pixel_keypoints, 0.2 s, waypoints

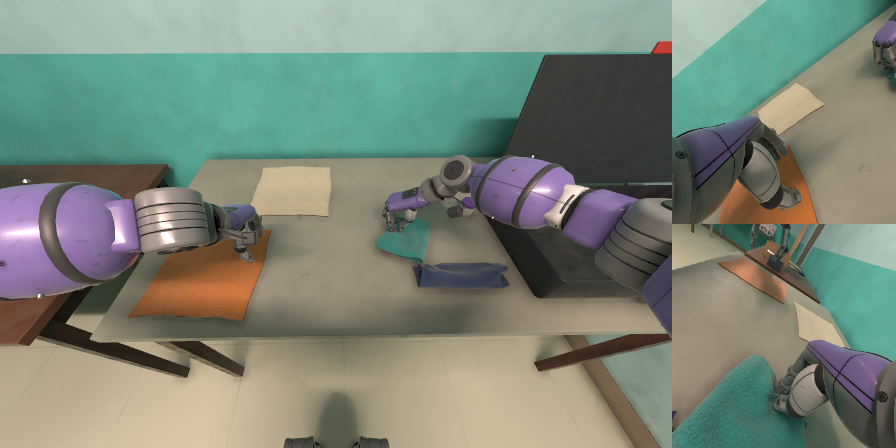R 168 9 642, 0 66 75, -95 -23 20, 2, tips 14 34 125, 20 51 126, 1 52 126, -13 47 122. L -180 44 487, 0 65 76, 0 76 -65, 50, tips 15 -15 124, 21 -79 125, 4 -79 125, -13 -80 122. Base. Head 0 49. Camera 519, 0 -66 -75

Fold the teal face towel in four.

R568455499560504500555502497t504533486i499481491m503489494r500500500 L398470500413551496420508504t500500500i500500500m500500500r500500500 B500500500
